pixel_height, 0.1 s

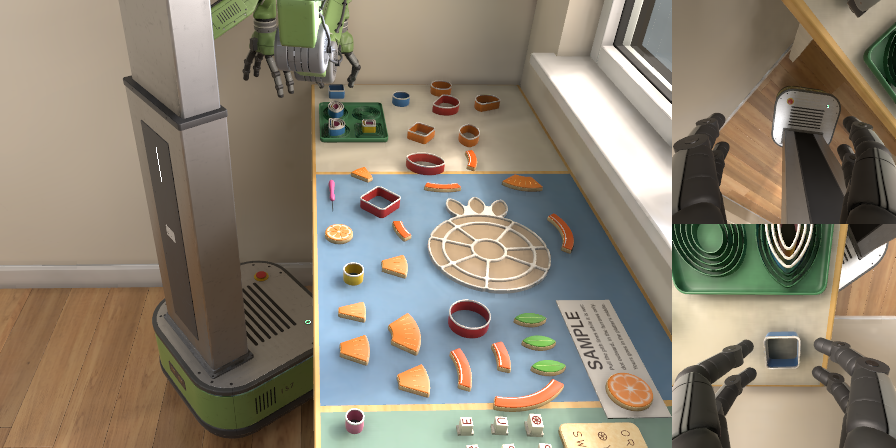R 13 781 1738, 0 100 0, -100 0 -6, 67, tips 18 -41 146, 18 41 146, -18 41 146, -18 -42 146. L -174 758 1671, 0 100 0, 70 0 -72, 126, tips 18 74 147, 18 -74 147, -18 -74 147, -18 74 147. Base. Camera 825, 1 60 80, 100 -2 0

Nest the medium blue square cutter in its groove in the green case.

R335081041500500500498t500503500i500497500m500497500r500503500 L267081067500500500500 B500500500
